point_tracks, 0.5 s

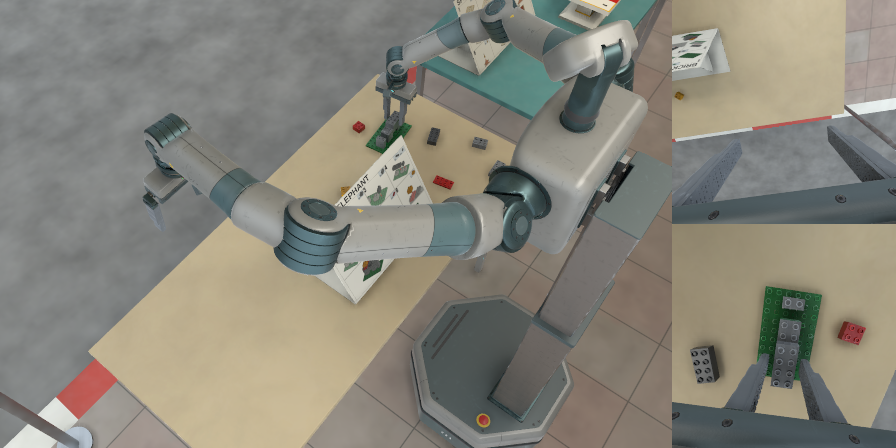R 201 -366 2125, 4 54 84, -84 -43 32, 46. L -329 -44 1336, -12 42 90, -63 67 -40, 128. Base. Camera 1658, -4 -54 -84
0: (394.8, 92.0, 2.024)
1: (401.8, 120.6, 2.114)
2: (385.1, 113.4, 2.135)
10: (177.0, 175.2, 1.228)
11: (157.6, 225.3, 1.306)
12: (207.3, 180.6, 1.365)
base: (0.000, 0.000, 0.000)

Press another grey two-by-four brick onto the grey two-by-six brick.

0: (398.7, 88.2, 1.999)
1: (405.5, 117.3, 2.090)
2: (388.7, 110.0, 2.111)
10: (177.0, 175.2, 1.228)
11: (157.6, 225.3, 1.306)
12: (207.2, 180.6, 1.365)
